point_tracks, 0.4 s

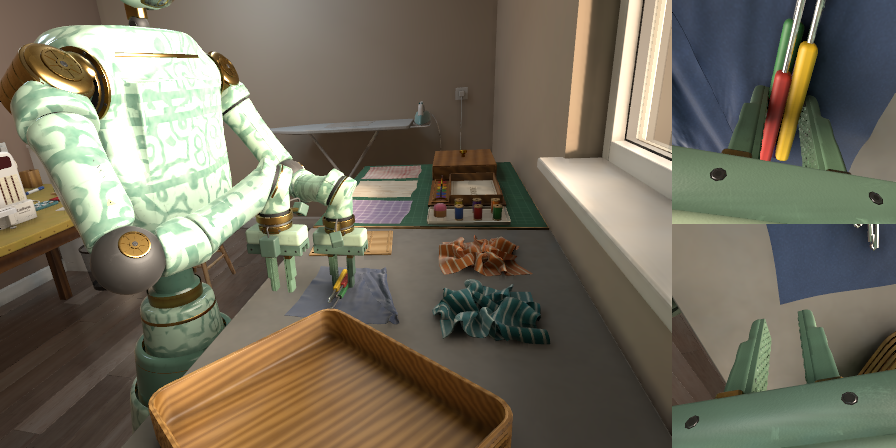R -104 120 862, 8 94 33, 95 3 -31, 24. L 17 127 973, 8 94 33, -95 -3 30, 25. Base. Camera 454, -8 -94 -33
0: (275.0, 226.7, 0.823)
1: (272.5, 282.6, 0.869)
2: (292.6, 284.2, 0.855)
10: (338.6, 229.6, 0.934)
11: (332.9, 279.0, 0.980)
12: (352.3, 280.3, 0.967)
base: (0.000, 0.000, 0.000)

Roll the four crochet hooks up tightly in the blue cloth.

0: (275.0, 226.7, 0.823)
1: (272.5, 282.7, 0.869)
2: (292.6, 284.2, 0.855)
10: (338.6, 229.9, 0.934)
11: (329.8, 279.1, 0.982)
12: (355.6, 280.9, 0.964)
